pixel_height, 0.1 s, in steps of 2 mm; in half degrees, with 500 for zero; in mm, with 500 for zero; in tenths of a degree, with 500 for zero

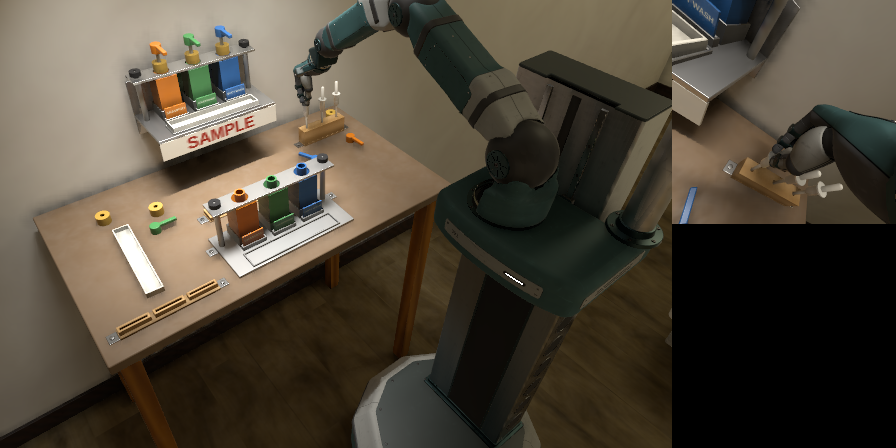R -76 737 1332, 0 100 0, -51 0 86, 2, tips 15 37 125, 21 54 126, 4 53 126. Base. Camera 1720, 1 67 74, 100 -2 0

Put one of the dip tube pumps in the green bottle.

R304098492500500500498t501511496i499496497m501499498 B500500500
